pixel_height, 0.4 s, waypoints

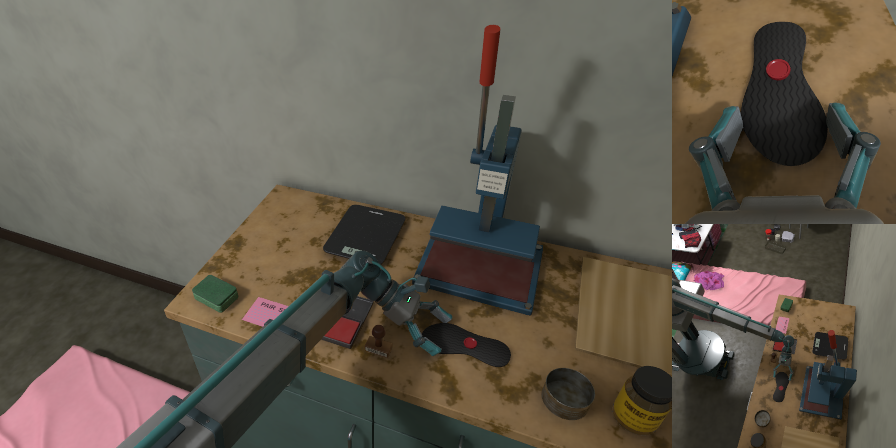R 187 876 684, 77 54 -34, -41 0 -91, 82. Base. Camera 889, -3 63 78, 100 5 0

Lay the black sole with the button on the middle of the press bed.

R442323045500500500487 B500500500
